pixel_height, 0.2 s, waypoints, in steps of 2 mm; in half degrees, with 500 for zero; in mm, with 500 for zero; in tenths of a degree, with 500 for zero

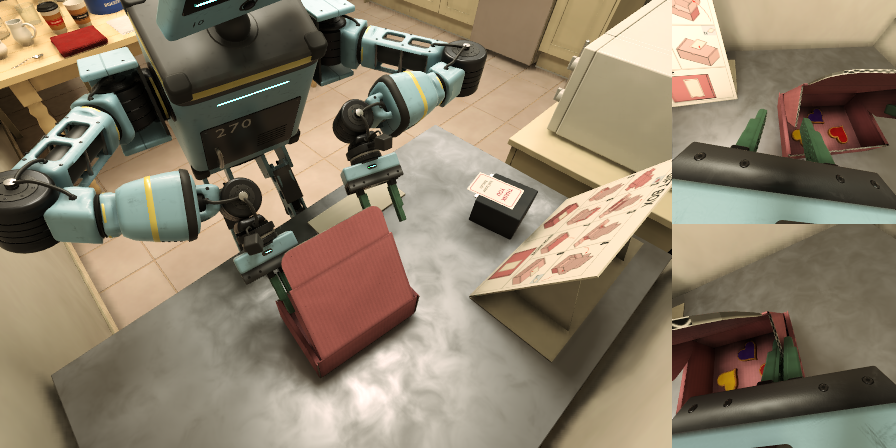R -97 620 328, 42 66 -62, -85 4 -53, 2. L 84 581 489, 31 57 -76, -94 7 -33, 47. Base. Camera 1555, -2 77 64, 100 3 0

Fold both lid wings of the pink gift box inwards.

R292303467500500499501 L396218486497529487500 B500500500
